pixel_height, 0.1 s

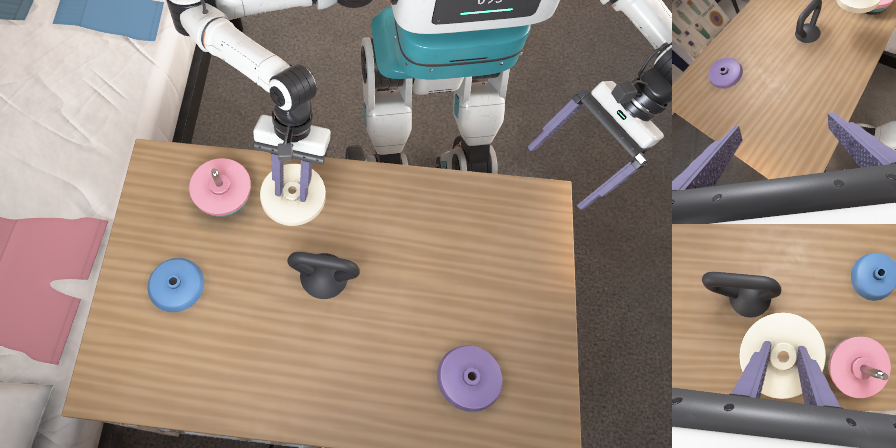R -89 1081 509, -7 96 -26, -97 0 25, 39. L 406 988 501, -49 82 -30, -53 0 85, 128. Camera 1229, 0 93 38, 100 0 0

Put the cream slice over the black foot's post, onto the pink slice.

R270183162500507500490 L560171241
